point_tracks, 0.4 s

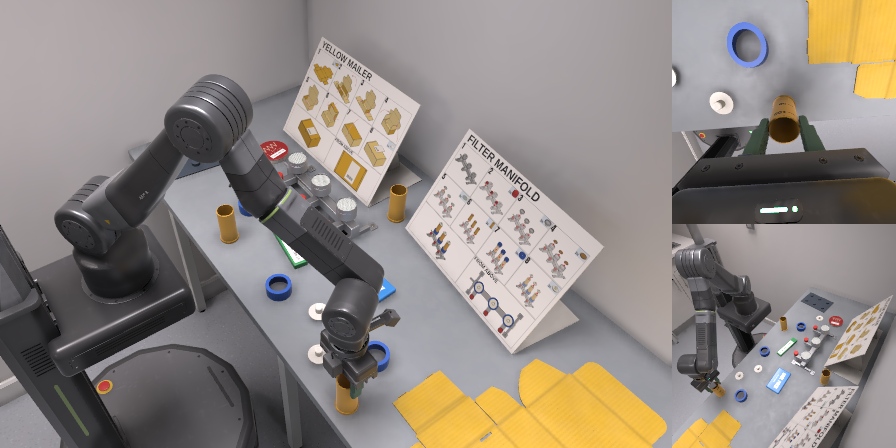R 22 296 1110, 0 70 71, 58 58 -57, 41. Base. Camera 1087, 0 -70 -71
0: (347.6, 345.3, 1.024)
1: (336.9, 369.0, 1.127)
2: (356.3, 392.9, 1.092)
base: (0.000, 0.000, 0.000)

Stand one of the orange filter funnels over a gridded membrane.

0: (348.2, 306.9, 1.022)
1: (338.1, 335.0, 1.124)
2: (356.0, 355.9, 1.092)
